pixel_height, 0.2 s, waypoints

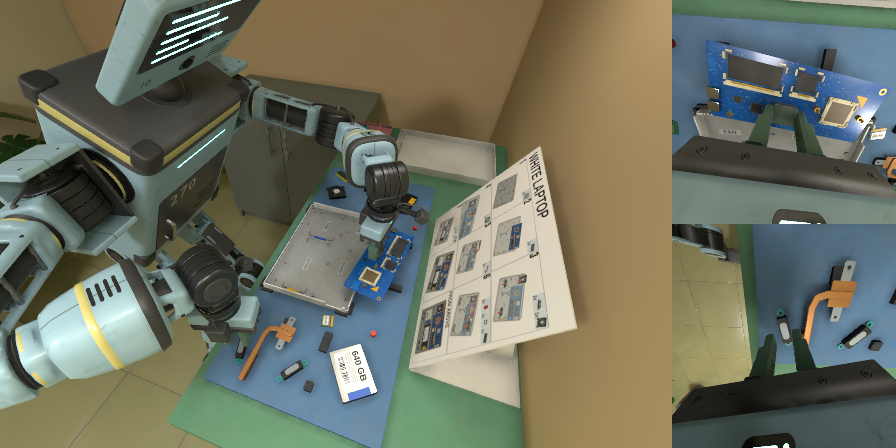R -188 594 279, 0 100 0, 100 0 -6, 23. L 102 582 497, 1 100 1, -49 1 -87, 30. Base. Camera 646, 0 71 71, 100 -1 0

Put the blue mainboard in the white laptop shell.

R237337051 L371250063500550501491 B500500500
